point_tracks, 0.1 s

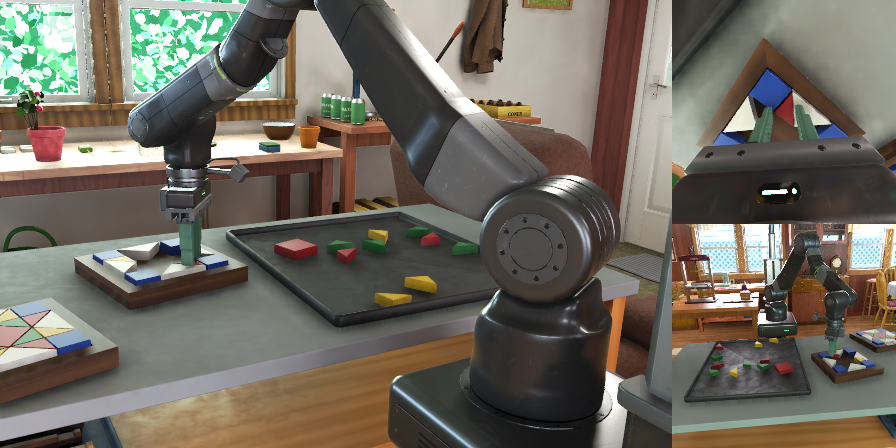R -244 51 1176, -2 96 26, -7 26 -96, 33. Base. Camera 1278, 2 -96 -26
0: (187.8, 183.7, 1.144)
1: (194.4, 248.7, 1.201)
2: (186.0, 258.2, 1.150)
base: (0.000, 0.000, 0.000)

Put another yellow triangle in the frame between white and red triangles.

0: (188.4, 181.8, 1.144)
1: (195.7, 246.1, 1.205)
2: (185.7, 257.3, 1.145)
